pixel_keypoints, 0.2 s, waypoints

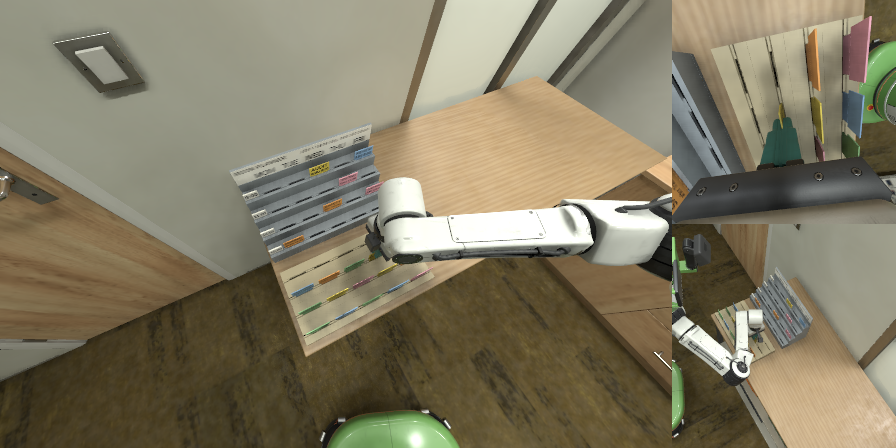R 112 72 585, 0 47 88, 44 79 -43, 1. Base. Head -4 62. Camera 595, 0 -47 -88

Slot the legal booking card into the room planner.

R548474351537511378540519383 B499500500 E495499
